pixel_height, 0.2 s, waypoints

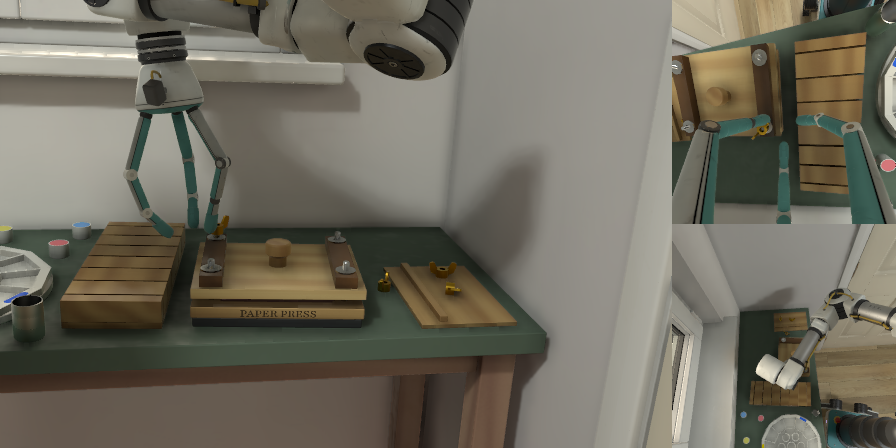R -172 298 916, 16 98 -8, -87 18 47, 46, tips 0 -31 200, 24 14 200, -25 14 200. Base. Camera 380, 2 30 95, 100 -5 0

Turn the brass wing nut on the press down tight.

R184217081500500500499t500503499i500500500m500500500 B500500500
